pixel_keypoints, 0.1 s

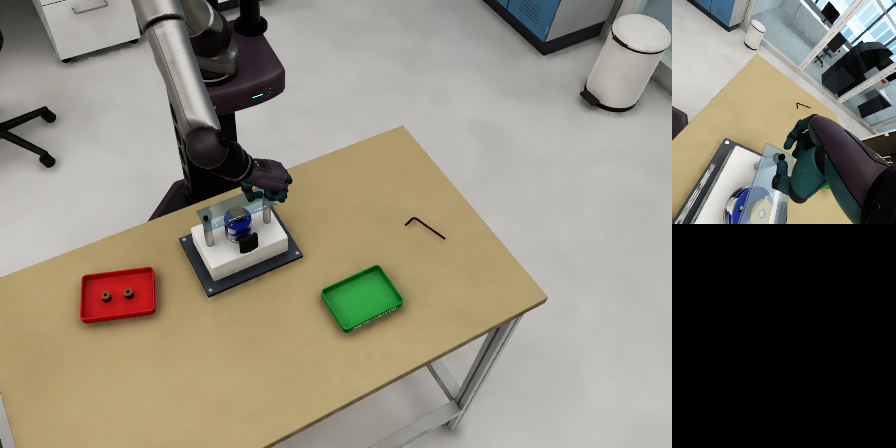R -145 -57 1408, -5 60 80, 92 -27 27, 8, tips 17 30 106, 18 64 108, 6 43 74, -10 40 66, -21 39 60. Base. Camera 1255, 5 -60 -80

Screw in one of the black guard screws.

R430401502428463500434453503t500500500i500500500m499500500r500500500l501500500 B500500500
